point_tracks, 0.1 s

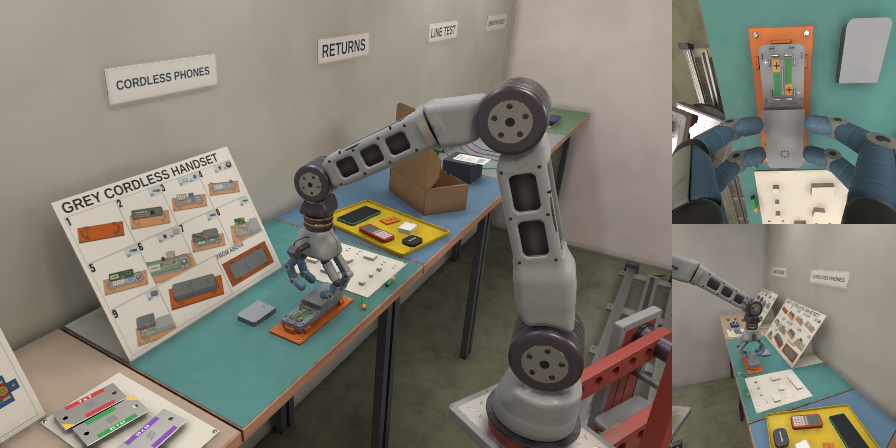R -38 141 1175, -2 91 41, -83 -24 50, 40, tips 18 -28 130, 18 28 131, -18 28 131, -18 -28 131. Base. Camera 1467, 2 -91 -41
0: (317.4, 238.4, 1.126)
1: (328.6, 293.8, 1.160)
2: (305.5, 285.3, 1.190)
3: (0.018, -0.028, 0.130)
4: (0.018, 0.028, 0.131)
5: (-0.018, 0.028, 0.131)
6: (-0.018, -0.028, 0.131)
base: (0.000, 0.000, 0.000)

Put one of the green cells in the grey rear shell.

0: (319.9, 236.0, 1.127)
1: (330.5, 291.5, 1.162)
2: (307.3, 282.9, 1.191)
3: (0.018, -0.027, 0.131)
4: (0.018, 0.027, 0.131)
5: (-0.018, 0.027, 0.131)
6: (-0.018, -0.027, 0.130)
